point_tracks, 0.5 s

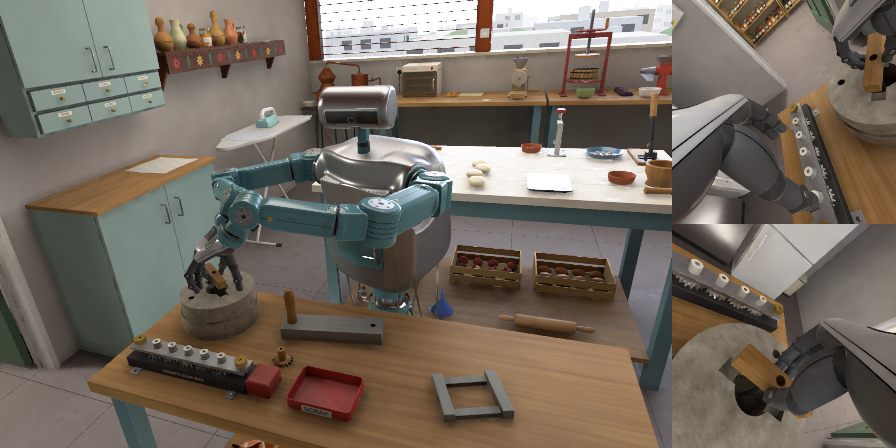R -344 138 1256, 1 88 47, -81 28 -52, 21, tips 16 29 125, 21 65 125, 4 65 125. L -275 145 1043, 7 92 40, 99 -2 -13, 83, tips 15 2 125, 21 -96 125, 4 -96 125. Base. Camera 756, -7 -91 -40
0: (206.8, 235.0, 1.200)
1: (219.8, 269.6, 1.266)
2: (206.1, 274.6, 1.245)
3: (0.016, 0.029, 0.125)
4: (0.021, 0.065, 0.125)
5: (0.004, 0.065, 0.125)
10: (208.2, 238.5, 0.995)
11: (238.7, 284.7, 1.036)
12: (196.5, 284.8, 1.049)
13: (0.015, 0.002, 0.125)
14: (0.021, -0.096, 0.125)
15: (0.004, -0.096, 0.125)
base: (0.000, 0.000, 0.000)

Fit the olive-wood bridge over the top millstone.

0: (207.8, 238.0, 1.203)
1: (217.8, 273.4, 1.266)
2: (209.0, 276.5, 1.252)
3: (0.016, 0.032, 0.124)
4: (0.021, 0.064, 0.125)
5: (0.004, 0.064, 0.126)
10: (208.2, 238.4, 0.995)
11: (238.8, 284.6, 1.036)
12: (196.5, 284.6, 1.049)
14: (0.021, -0.097, 0.125)
